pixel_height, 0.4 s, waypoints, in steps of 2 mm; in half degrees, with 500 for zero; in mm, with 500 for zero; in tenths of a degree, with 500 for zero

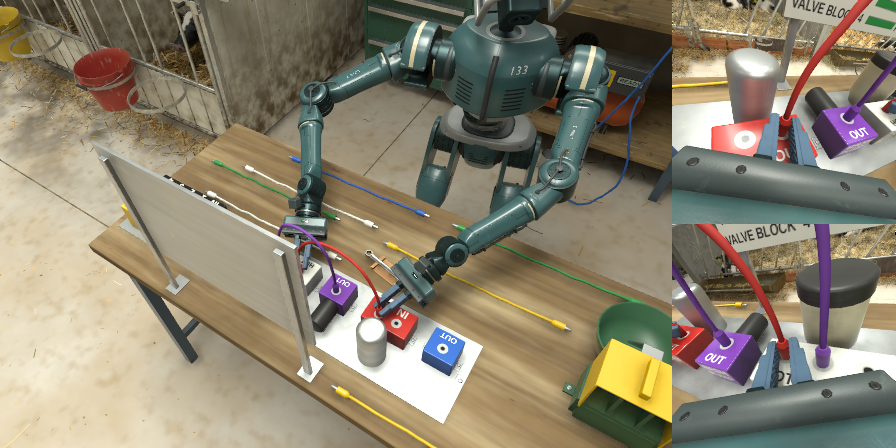R -150 990 716, -14 36 -92, -99 -1 15, 14. L 46 989 582, -80 38 -47, -50 0 86, 14. Base. Camera 1889, -5 76 65, 100 6 0

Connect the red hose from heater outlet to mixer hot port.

R299270436510500498486 L381314437505499491486 B500500500
